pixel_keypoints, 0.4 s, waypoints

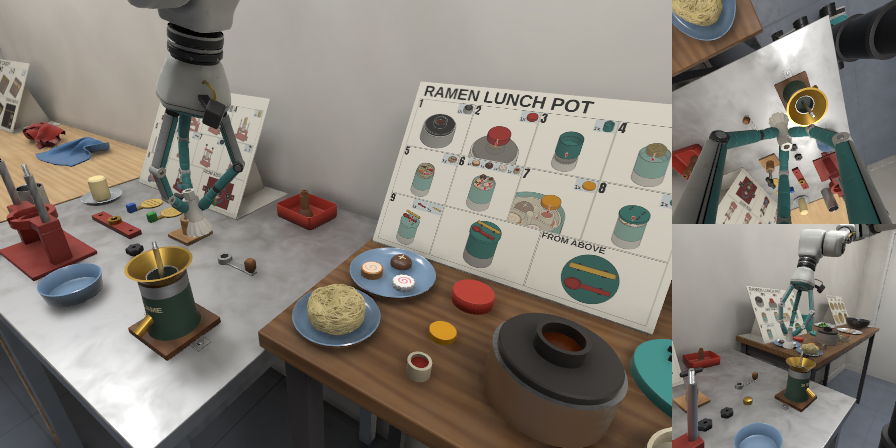R -209 -33 561, -24 78 58, -97 -19 -14, 16, tips 0 -15 198, 12 7 199, -13 7 199. Camera 441, 0 -88 -47

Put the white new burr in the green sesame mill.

R318336427319464423301462413t500512496i481491492m519489492
